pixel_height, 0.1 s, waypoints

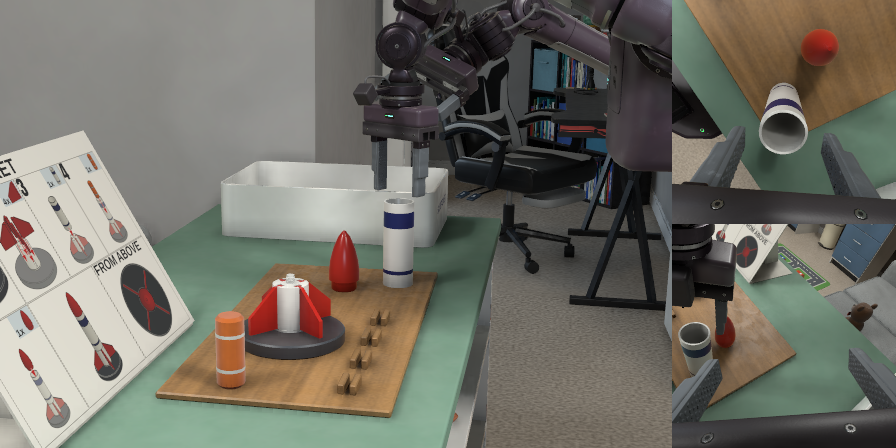R 110 196 1615, -73 52 -44, -64 -32 70, 110. L 95 295 1455, 0 100 0, -71 0 70, 66. Camera 459, 0 24 97, 100 0 0

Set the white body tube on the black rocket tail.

R402105263500500500500 L398193150500500500500
